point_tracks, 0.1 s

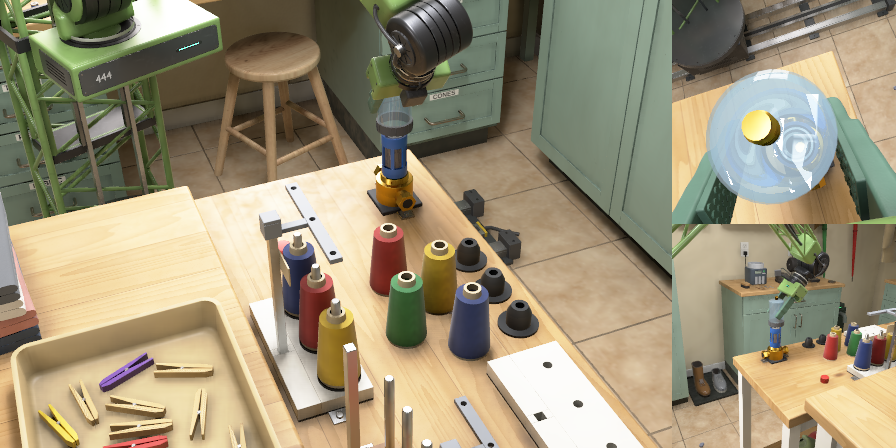R 89 -192 1511, -15 27 95, 96 -20 21, 54. Base. Camera 930, -4 -80 -60
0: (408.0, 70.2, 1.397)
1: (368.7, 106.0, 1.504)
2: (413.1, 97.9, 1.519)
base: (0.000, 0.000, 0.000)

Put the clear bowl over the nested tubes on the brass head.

0: (408.3, 76.2, 1.400)
1: (371.8, 109.3, 1.509)
2: (410.1, 102.1, 1.522)
